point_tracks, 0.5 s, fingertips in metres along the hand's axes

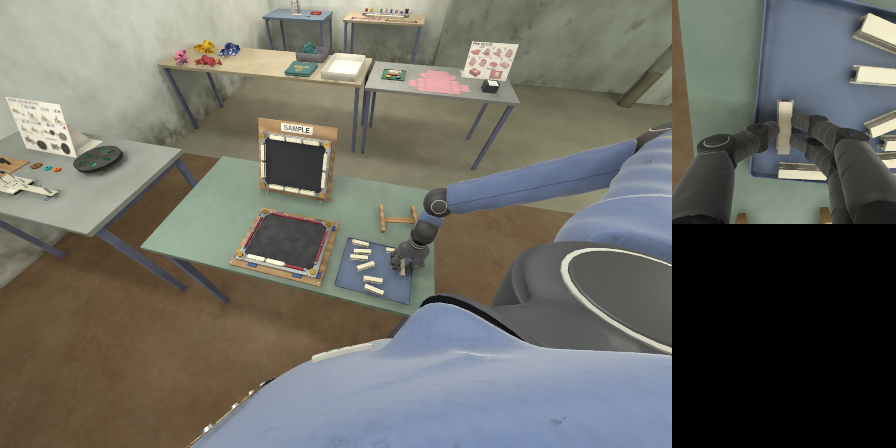R 281 173 929, -3 59 80, -98 -15 8, 12, tips 0 -17 176, 15 17 177, -15 18 177. Base. Camera 872, 0 -60 -80
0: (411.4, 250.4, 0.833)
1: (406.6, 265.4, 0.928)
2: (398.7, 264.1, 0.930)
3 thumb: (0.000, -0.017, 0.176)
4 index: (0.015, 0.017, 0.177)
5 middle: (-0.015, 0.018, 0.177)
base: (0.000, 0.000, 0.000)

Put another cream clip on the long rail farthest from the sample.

0: (409.0, 245.9, 0.807)
1: (402.7, 261.6, 0.902)
2: (397.7, 261.0, 0.903)
3 thumb: (0.000, -0.008, 0.172)
4 index: (0.015, 0.010, 0.175)
5 middle: (-0.015, 0.011, 0.175)
